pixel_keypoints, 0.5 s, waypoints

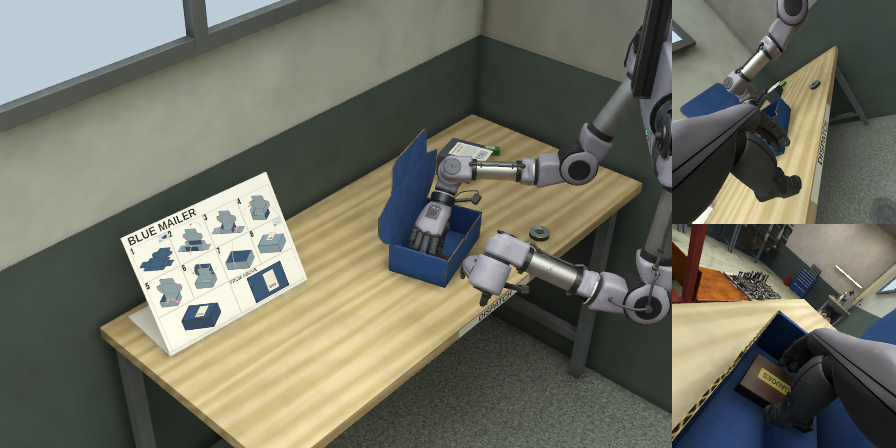R 256 84 2332, -6 88 47, -47 39 -79, 57, tips 16 10 124, 24 83 126, 5 83 125, -14 83 122, -34 76 109. L 341 156 2058, -2 64 76, -12 76 -64, 44, tips 15 -17 124, 23 -76 126, 5 -76 125, -13 -77 121, -34 -77 110. Base. Camera 1451, -1 -82 -58

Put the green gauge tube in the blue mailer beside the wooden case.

R607431483609484485595503481t499494500i501506500m500506500r499505500l497510500 L653551500645613501645584499t500500500i500500500m500500500r500500500l500500500 B500500500
